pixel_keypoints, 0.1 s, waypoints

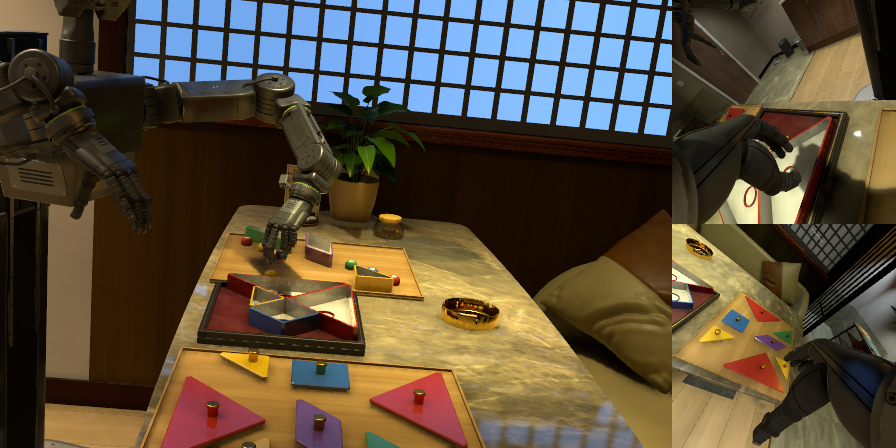R -303 -8 1096, -10 97 24, 97 15 -20, 81, tips 13 -10 103, 18 89 104, 3 90 105, -11 90 102, -24 88 86. L -114 63 1617, -11 97 23, 53 -14 84, 25, tips 13 -21 104, 20 -58 106, 6 -58 105, -8 -34 55, -18 -33 50. Base. Camera 539, 10 -97 -23

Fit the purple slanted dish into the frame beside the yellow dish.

R278357500241481500309497500 L454454523454536525444544520t500500500i500500500m500500500r500500500l500500500 B500500500
